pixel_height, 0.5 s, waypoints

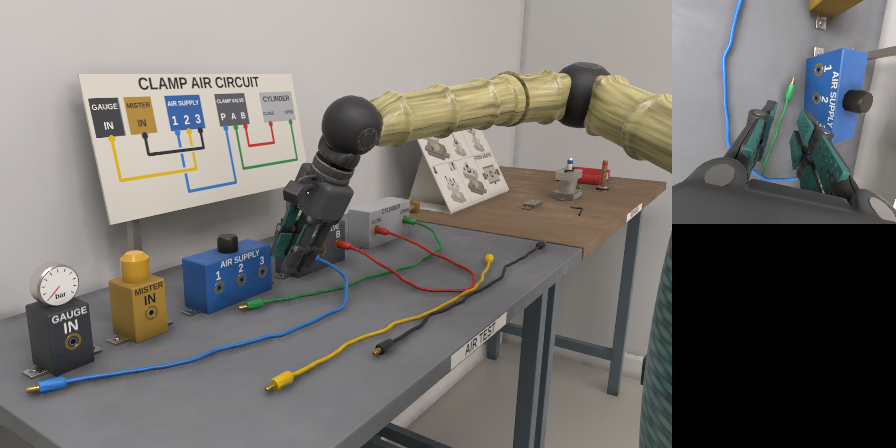R -69 281 913, -40 90 19, -52 -40 75, 29. Camera 377, 0 25 97, 100 0 0

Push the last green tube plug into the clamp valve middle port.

R269277053480505461500
